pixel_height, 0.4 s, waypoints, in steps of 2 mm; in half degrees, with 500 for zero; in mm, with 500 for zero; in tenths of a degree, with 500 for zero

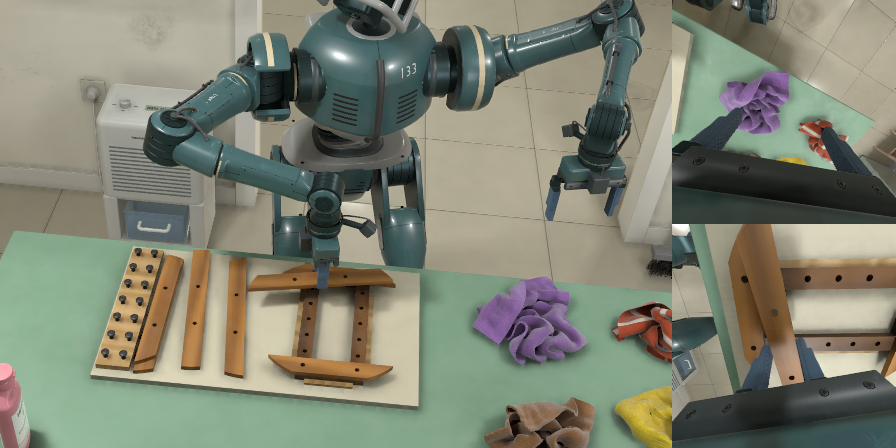R 56 1358 1405, 0 100 0, 14 0 -99, 34. L 543 1200 1450, 0 100 0, 98 0 18, 110. Base. Camera 2218, 4 66 75, 100 -6 0

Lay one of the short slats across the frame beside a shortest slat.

R337277425500524500488 L579210509500500500500 B500500500
